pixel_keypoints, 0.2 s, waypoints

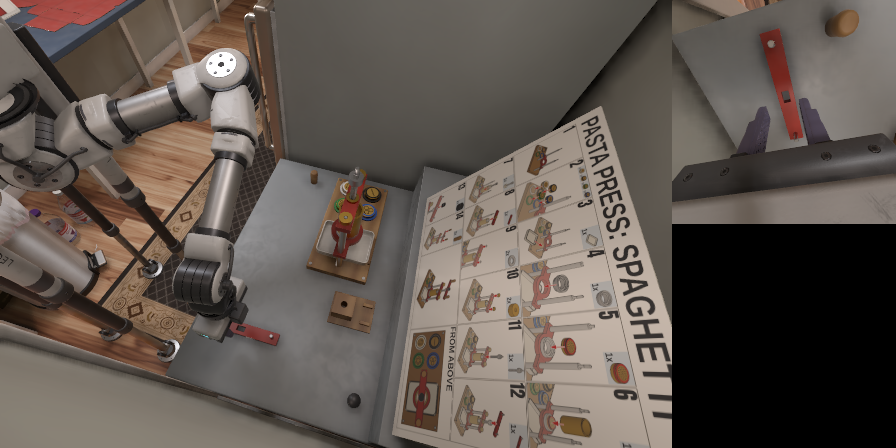R -220 209 662, -6 54 84, 28 -80 54, 38. Camera 753, 6 -54 -84

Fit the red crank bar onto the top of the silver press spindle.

R388622535395667531407629529
